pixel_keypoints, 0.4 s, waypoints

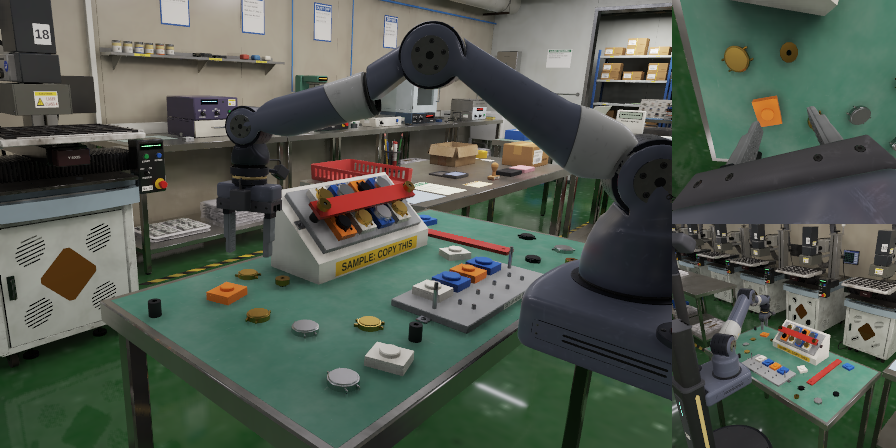R -163 44 970, -4 98 20, 94 10 -31, 66. Base. Camera 404, 3 -96 -27

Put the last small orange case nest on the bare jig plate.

R392469507373557511409569501 B500500500
